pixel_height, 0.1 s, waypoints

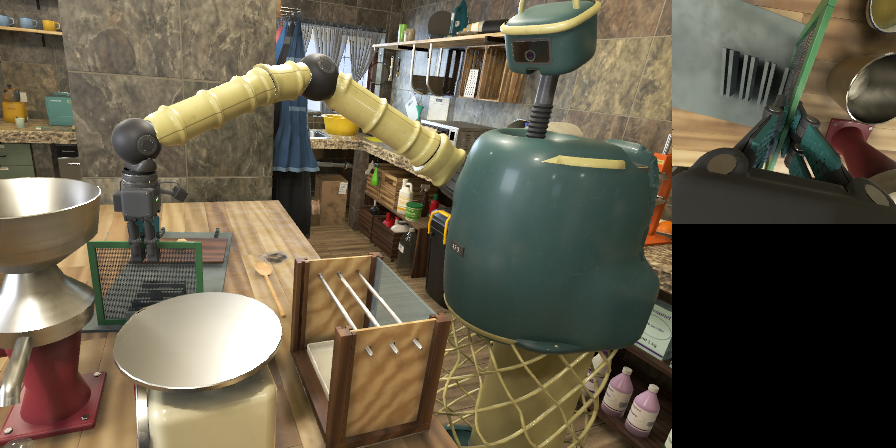R -368 376 787, -1 100 0, 17 0 -99, 5. Base. Camera 557, 3 34 94, 100 -8 0

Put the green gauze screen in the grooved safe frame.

R144235219501500499495 B500500500
